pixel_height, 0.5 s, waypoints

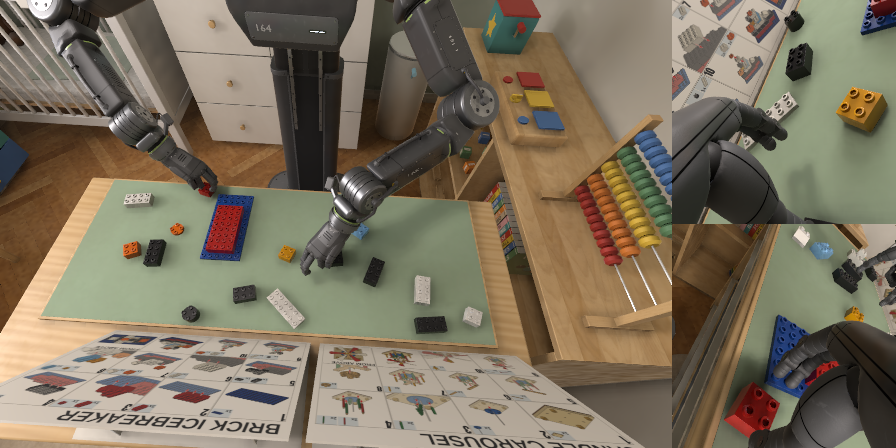R -333 649 507, 0 100 0, 94 0 -33, 44, tips 13 11 105, 20 68 105, 5 68 105, -9 34 55, -18 33 50. L -17 636 293, -1 100 1, 72 0 70, 77, tips 13 5 104, 19 -84 105, 5 -84 105, -8 -34 55, -18 -33 50. Base. Camera 700, 2 86 51, 100 -3 0

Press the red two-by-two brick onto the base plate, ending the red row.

R202182051500500500500t500500500i500500500m500500500r500500500l500500500 L393297055499427499501t500500500m500500500r500500500l500500500 B500500500
